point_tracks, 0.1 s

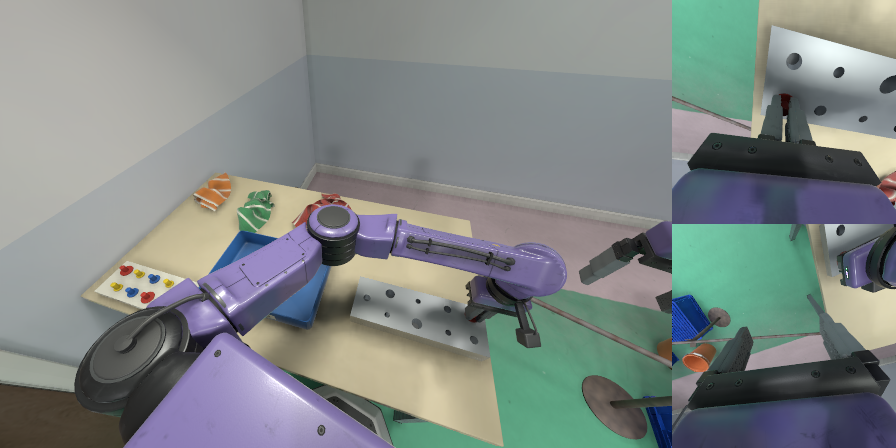R 485 107 373, 0 67 74, -88 -35 31, 94. L 326 210 526, 1 66 75, -97 -19 18, 11. Base. Head 28 48. Camera 1389, 0 -67 -74
0: (718.2, 243.9, 0.284)
1: (672.9, 302.8, 0.355)
2: (584.3, 272.7, 0.391)
10: (501.7, 290.2, 0.436)
11: (466.5, 310.8, 0.529)
12: (480.9, 314.2, 0.523)
base: (0.000, 0.000, 0.000)
head: (0.489, 0.839)

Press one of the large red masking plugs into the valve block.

0: (718.8, 244.1, 0.283)
1: (673.3, 303.0, 0.354)
2: (584.5, 272.8, 0.390)
10: (500.4, 293.6, 0.435)
11: (467.6, 314.8, 0.526)
12: (476.9, 317.1, 0.522)
